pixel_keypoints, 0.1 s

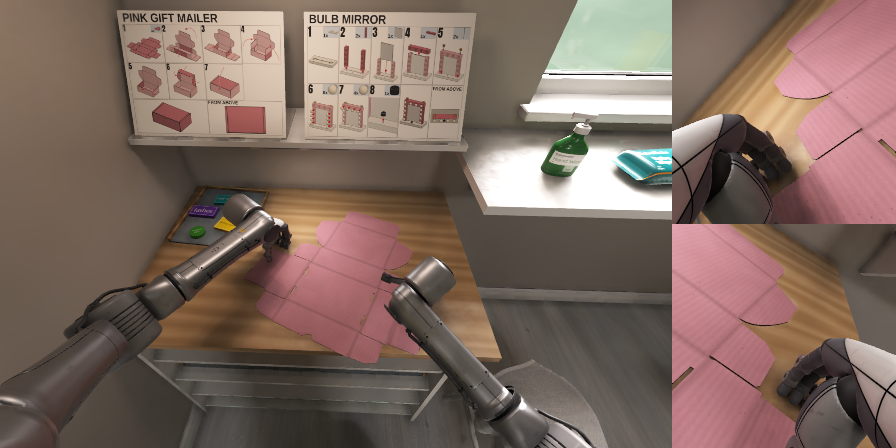R 204 216 789, -8 81 59, 42 -51 75, 59, tips 12 13 134, 25 88 135, 6 88 135, -11 89 131. L -183 86 920, -7 81 59, -42 51 -75, 59, tips 13 -14 134, 25 -88 136, 6 -89 135, -11 -89 131. Base. Head 2 45. Camera 1491, 0 -71 -71

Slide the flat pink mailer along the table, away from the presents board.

R584572503570637498577603505t500500500i501501501m500501500r500500500 L439494503433552498449529506t500500500i500494500m501499500r500500500 B500500500
